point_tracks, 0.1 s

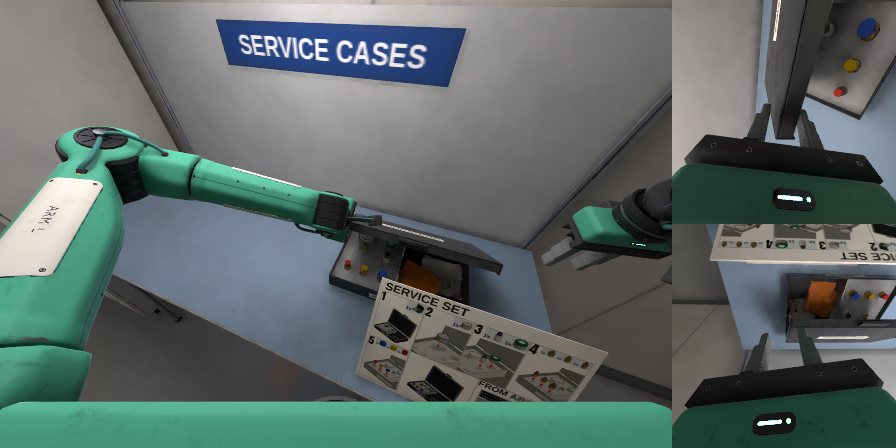R 408 65 398, 4 55 84, -98 -13 13, 39. L 36 -2 667, 24 10 97, -28 96 -3, 38. Base. Head 0 46. Camera 723, 0 -70 -72
0: (639.0, 222.4, 0.297)
1: (583.3, 262.0, 0.394)
2: (546.4, 257.0, 0.402)
10: (338.2, 217.4, 0.551)
11: (344.5, 231.7, 0.666)
12: (350.0, 213.0, 0.668)
base: (0.000, 0.000, 0.000)
head: (0.000, 0.798)

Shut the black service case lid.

0: (638.8, 222.6, 0.298)
1: (583.2, 262.1, 0.394)
2: (546.3, 257.1, 0.402)
10: (336.2, 225.9, 0.556)
11: (342.6, 239.4, 0.671)
12: (348.5, 219.2, 0.672)
head: (0.001, 0.798)
